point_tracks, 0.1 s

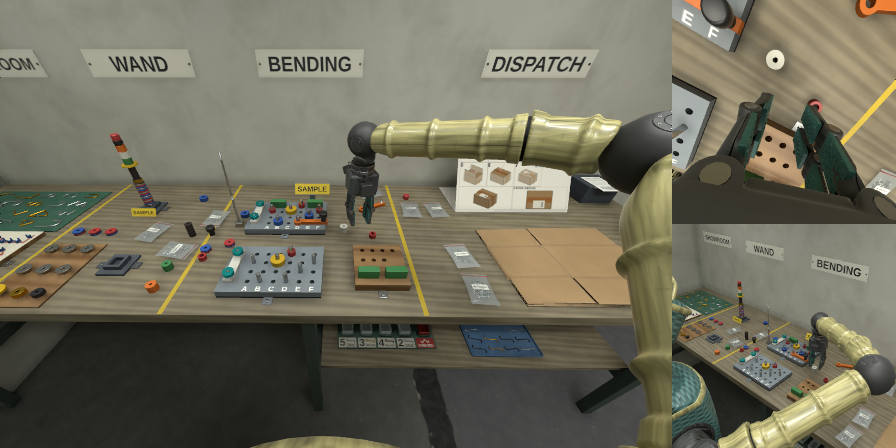R 70 -25 770, -1 80 60, 97 -13 18, 37. Base. Head 7 37. Camera 1322, 0 -80 -60
0: (360.7, 179.1, 0.697)
1: (348.9, 215.8, 0.765)
2: (366.9, 213.5, 0.775)
base: (0.000, 0.000, 0.000)
head: (0.121, 0.644)

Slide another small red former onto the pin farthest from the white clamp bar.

0: (372.8, 183.8, 0.725)
1: (361.5, 220.0, 0.788)
2: (377.1, 215.4, 0.807)
